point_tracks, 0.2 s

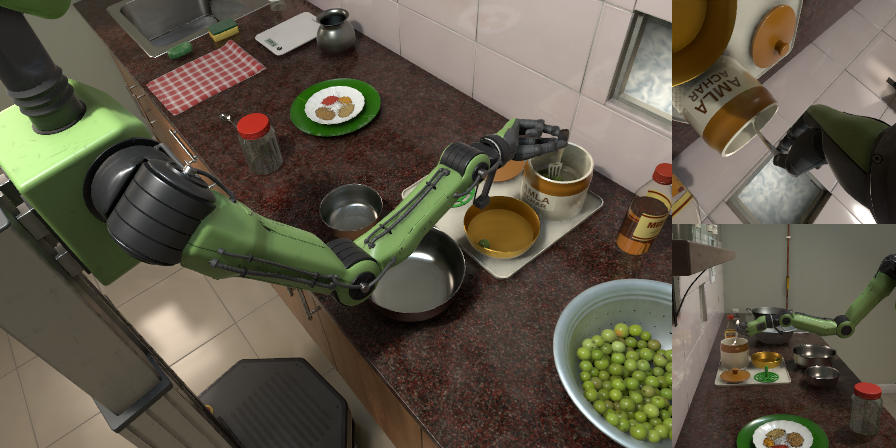R 428 -160 992, 99 -5 -9, 5 -55 83, 0, tips 19 41 124, 21 53 126, 3 46 123, -10 38 59. Base. Camera 894, -15 -64 -76
0: (493.8, 143.8, 1.003)
1: (559.3, 142.1, 0.983)
2: (556.1, 137.7, 1.000)
3: (0.019, 0.041, 0.124)
4: (0.021, 0.053, 0.126)
5: (0.003, 0.046, 0.123)
6: (-0.010, 0.038, 0.059)
base: (0.000, 0.000, 0.000)

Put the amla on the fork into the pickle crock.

0: (496.6, 137.4, 1.013)
1: (561.4, 135.5, 0.994)
2: (558.2, 131.3, 1.011)
3: (0.015, 0.065, 0.112)
4: (0.020, 0.037, 0.120)
5: (0.005, 0.038, 0.118)
